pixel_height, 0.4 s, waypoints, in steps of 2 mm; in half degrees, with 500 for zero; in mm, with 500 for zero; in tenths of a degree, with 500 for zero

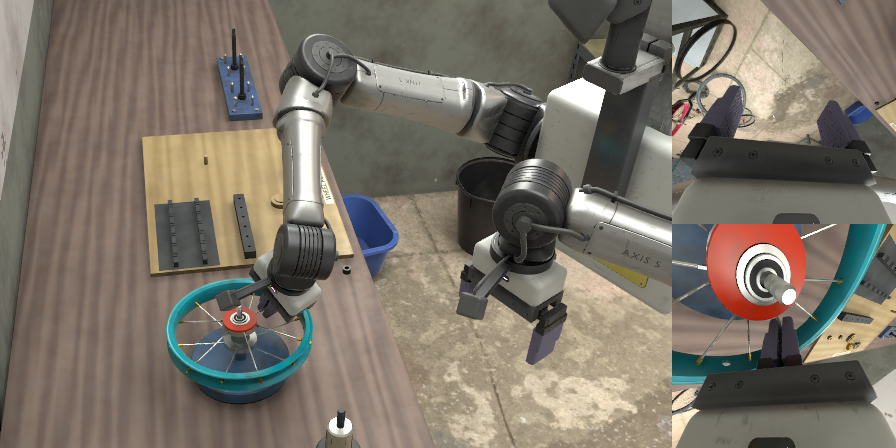R -57 894 995, -27 89 36, -64 -45 62, 2. L 231 689 746, 0 100 0, -64 0 77, 94. Base. Camera 1830, 3 60 80, 100 -5 0

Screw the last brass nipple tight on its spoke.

R271303467436475415498 L504322570500500500500 B500500500
